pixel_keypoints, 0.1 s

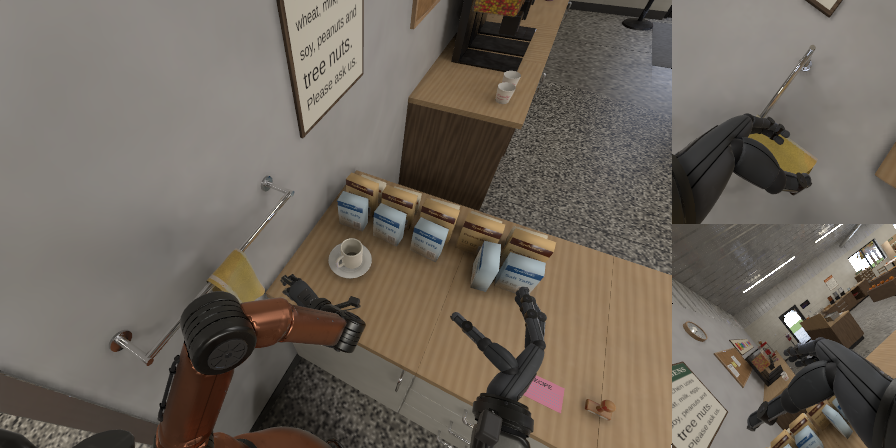R 213 114 465, -29 -77 56, 95 -32 5, 81, tips 13 -10 103, 18 89 104, 3 90 105, -11 90 102. L -109 180 896, -41 21 89, 59 80 8, 54, tips 12 -6 104, 20 -72 105, 5 -73 105, -8 -33 56. Camera 1147, -6 -62 -78

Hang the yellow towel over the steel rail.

done
